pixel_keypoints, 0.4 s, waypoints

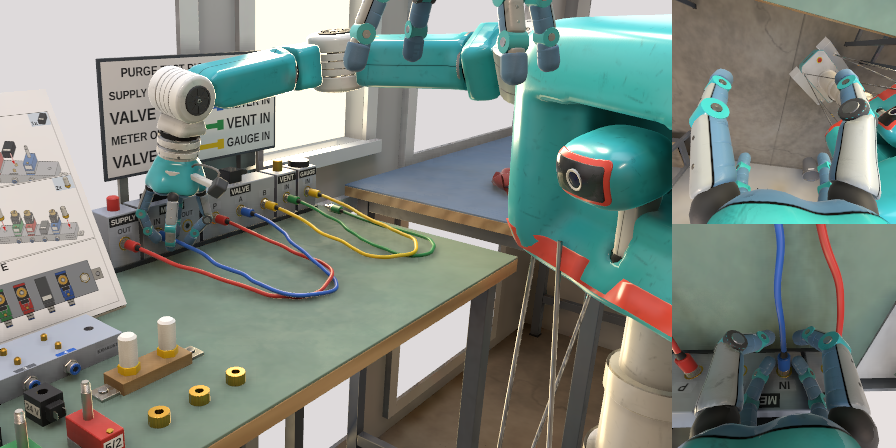R -241 19 1038, -14 92 37, -98 -9 -15, 31, tips 0 -22 123, 22 0 123, 0 22 123, -24 0 123. L 83 -116 481, -3 95 31, -31 -30 90, 126, tips 0 73 123, 73 0 123, 0 -73 123, -73 0 123. Base. Camera 392, 3 -95 -31

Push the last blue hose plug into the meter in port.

R370361519382480513345473515t500498499i502500500m500503501r499500500 L634074500 B500500500
